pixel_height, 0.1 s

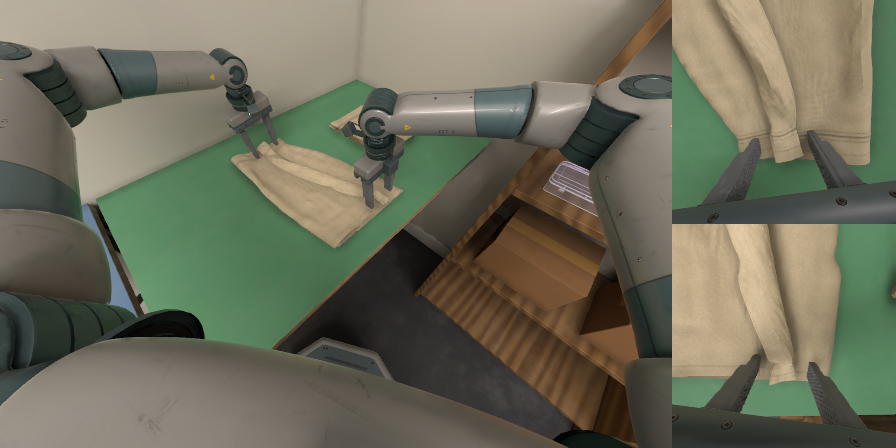R 125 494 452, 16 98 9, 71 -18 68, 70. L -242 491 667, 7 98 17, -71 17 -68, 70. Base. Head 14 54. Camera 521, 0 82 58, 100 0 0

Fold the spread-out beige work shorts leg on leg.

R378194028500500500500 L264147029500500500500 B500500500
